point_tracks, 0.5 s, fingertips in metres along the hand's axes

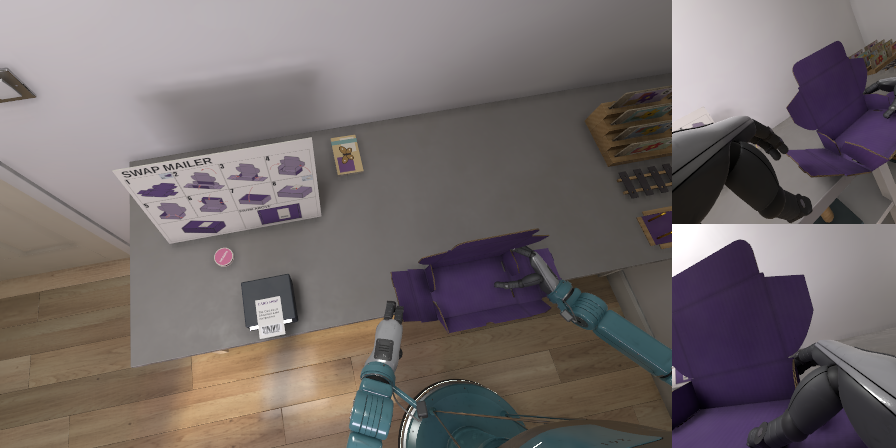R 427 108 1017, -91 0 41, 1 -100 3, 82, tips 19 -2 124, 21 95 126, 5 95 125. L 135 231 862, 28 1 96, -4 100 0, 63, tips 15 -8 124, 21 -86 125, 4 -86 125. Base. Camera 1812, 0 -36 -93
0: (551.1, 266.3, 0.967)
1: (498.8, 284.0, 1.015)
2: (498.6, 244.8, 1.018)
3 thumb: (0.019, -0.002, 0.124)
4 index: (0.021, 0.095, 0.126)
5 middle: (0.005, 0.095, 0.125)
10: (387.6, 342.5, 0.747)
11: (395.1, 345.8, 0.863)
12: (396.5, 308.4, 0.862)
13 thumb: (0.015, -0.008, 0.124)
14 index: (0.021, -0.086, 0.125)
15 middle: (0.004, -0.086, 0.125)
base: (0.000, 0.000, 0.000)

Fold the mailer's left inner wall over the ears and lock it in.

0: (549.4, 267.3, 0.974)
1: (497.7, 283.7, 1.027)
2: (497.4, 246.9, 1.027)
3 thumb: (-0.012, 0.001, 0.119)
4 index: (0.023, 0.091, 0.126)
10: (373.5, 360.1, 0.761)
11: (385.3, 354.2, 0.879)
12: (379.2, 318.4, 0.874)
